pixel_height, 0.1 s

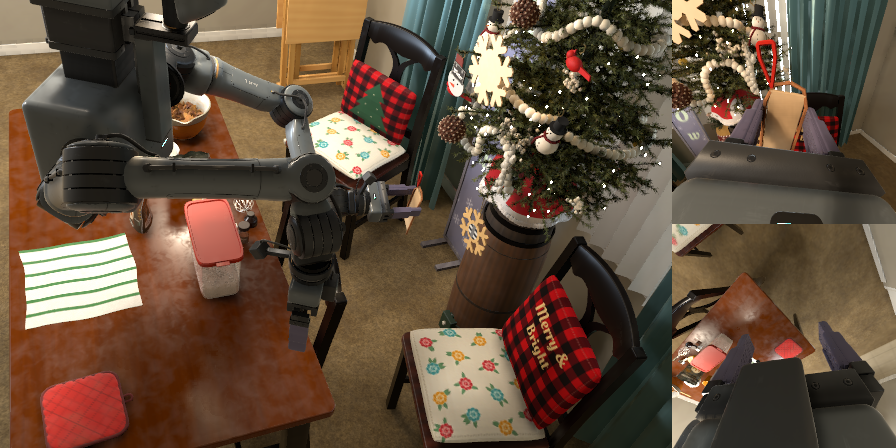R 41 872 683, 0 100 0, -17 0 -99, 94. L 317 1069 1244, 99 0 16, 16 26 -95, 55. Base. Camera 1467, 7 68 73, 99 -11 0

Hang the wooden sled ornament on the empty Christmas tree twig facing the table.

R303319594500500500500 L412200397500500500492 B547514553
